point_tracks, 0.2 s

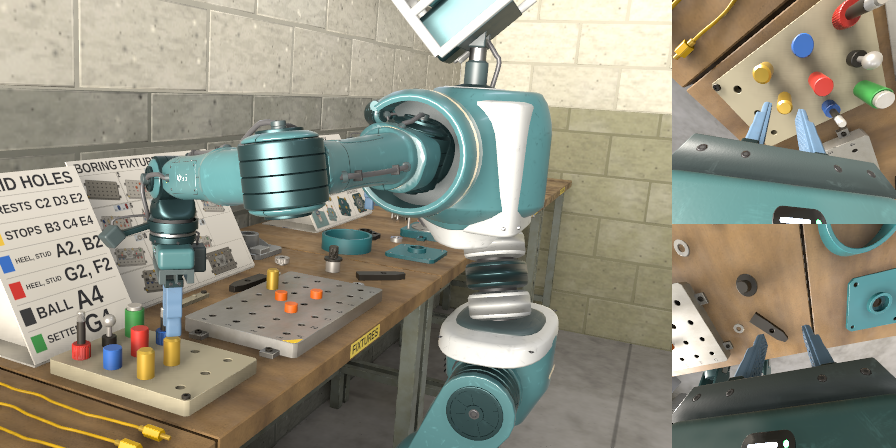R 91 -51 1607, -6 98 20, 44 -16 89, 50. L -235 141 975, -6 98 20, -32 -20 92, 34. Base. Camera 431, 6 -98 -20
0: (376.8, 150.9, 1.583)
1: (367.5, 203.5, 1.576)
2: (378.9, 199.7, 1.638)
10: (171.8, 239.8, 0.952)
11: (169.2, 315.1, 1.000)
12: (173.1, 327.8, 0.950)
base: (0.000, 0.000, 0.000)

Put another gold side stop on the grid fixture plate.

0: (376.7, 150.8, 1.583)
1: (367.4, 203.5, 1.577)
2: (378.9, 199.7, 1.638)
10: (172.1, 240.9, 0.954)
11: (169.3, 316.2, 1.002)
12: (173.1, 328.9, 0.952)
